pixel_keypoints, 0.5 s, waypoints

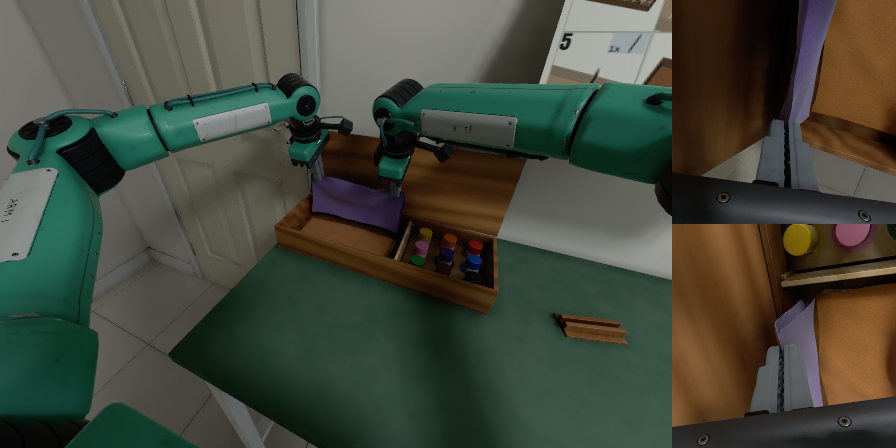R 139 -79 628, 15 57 81, -39 78 -48, 2. L -45 -128 698, 15 58 80, -40 78 -49, 2. Base. Head 22 36. Camera 462, 0 -81 -59

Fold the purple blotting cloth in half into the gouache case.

R560401541560455531557464531 L474378531481439523483434519 B500500500
